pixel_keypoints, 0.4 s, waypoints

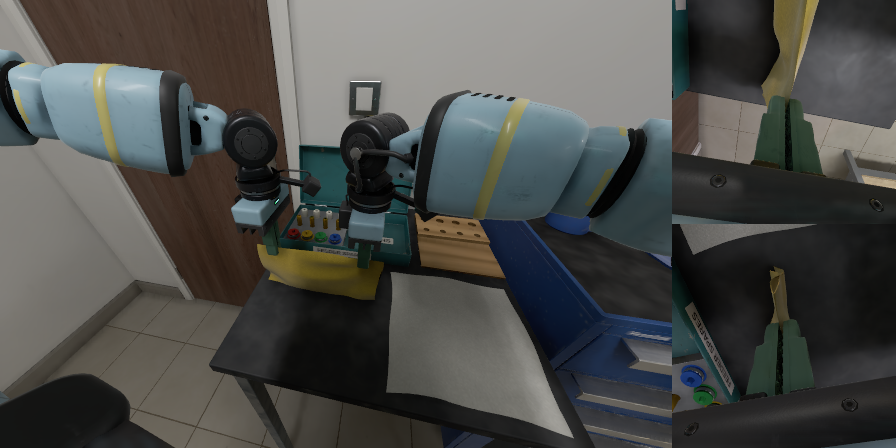R 51 66 412, 0 81 59, -20 58 -79, 2. L -123 46 442, 0 81 58, -21 57 -80, 2. Base. Head 20 36. Camera 413, 0 -81 -58

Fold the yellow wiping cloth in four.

R530495479525568488524584476 L421476480431563476437548488 B500500500
